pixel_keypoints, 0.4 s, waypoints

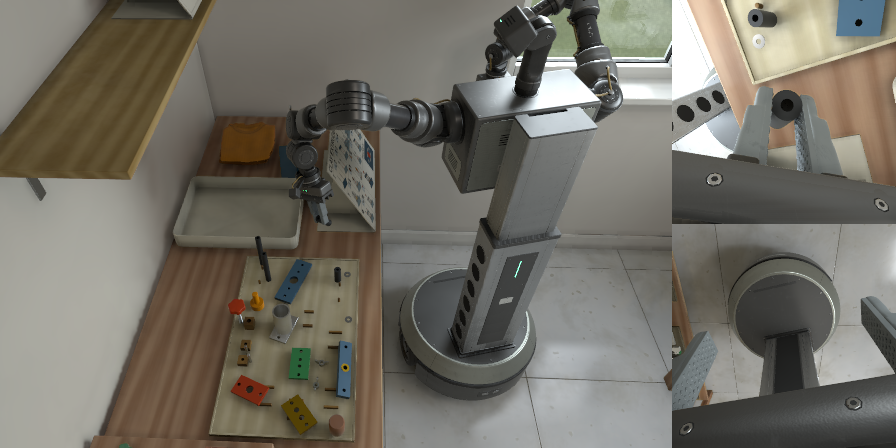R 541 -422 1839, 2 68 73, 98 -16 12, 110. L -44 -15 1490, 23 84 50, -75 -17 64, 18. Base. Camera 2063, -2 -68 -73

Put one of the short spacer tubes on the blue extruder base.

R657278500 L469410504476455516481462518 B500500500
